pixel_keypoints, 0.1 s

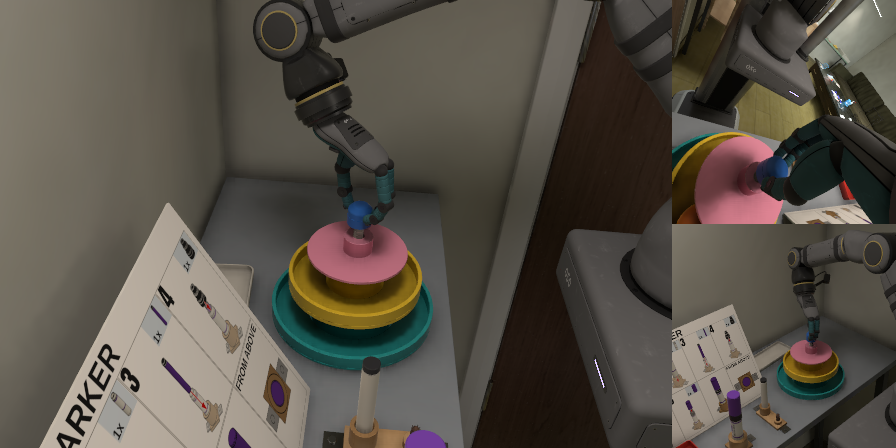R 30 -20 767, -5 81 58, 78 40 -49, 23, tips 13 21 104, 18 56 105, 3 56 105. Base. Camera 593, 5 -81 -58

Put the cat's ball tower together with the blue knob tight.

R533346505515475500534489509t502521493i500486496m500493498 B500500500
